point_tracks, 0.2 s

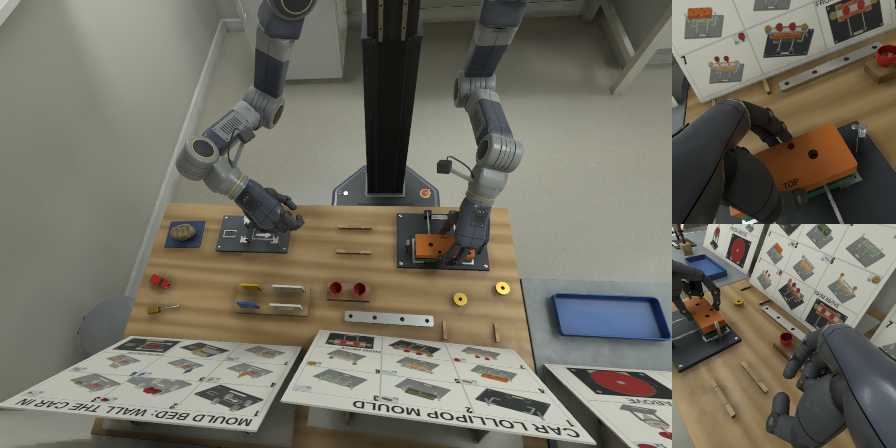R -83 -23 787, 61 16 77, 46 73 -51, 7, tips 18 32 106, 18 63 108, 6 44 74, -10 40 66, -21 39 60. L 252 49 822, -24 44 87, 6 -89 46, 48, tips 15 -16 124, 24 -79 125, 6 -79 125, -10 -43 56, -22 -41 51. Base. Camera 1647, -10 -46 -88
0: (255.4, 201.7, 0.694)
1: (295.3, 208.5, 0.794)
2: (300.1, 217.1, 0.780)
3: (0.018, 0.032, 0.106)
4: (0.018, 0.063, 0.108)
5: (0.006, 0.044, 0.074)
6: (-0.010, 0.040, 0.066)
7: (-0.021, 0.039, 0.060)
10: (472.9, 221.3, 0.718)
11: (441.9, 230.9, 0.838)
12: (444.4, 257.5, 0.807)
13: (0.015, -0.016, 0.124)
14: (0.024, -0.079, 0.125)
15: (0.006, -0.079, 0.125)
16: (-0.010, -0.043, 0.056)
17: (-0.022, -0.041, 0.051)
base: (0.000, 0.000, 0.000)

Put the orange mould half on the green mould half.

0: (255.4, 201.8, 0.694)
1: (295.3, 208.6, 0.794)
2: (300.1, 217.1, 0.780)
3: (0.018, 0.031, 0.106)
4: (0.018, 0.062, 0.108)
10: (472.6, 222.3, 0.722)
11: (442.1, 234.5, 0.838)
12: (444.0, 255.2, 0.814)
13: (0.018, -0.051, 0.114)
14: (0.022, -0.060, 0.122)
15: (0.006, -0.061, 0.121)
17: (-0.021, -0.041, 0.051)
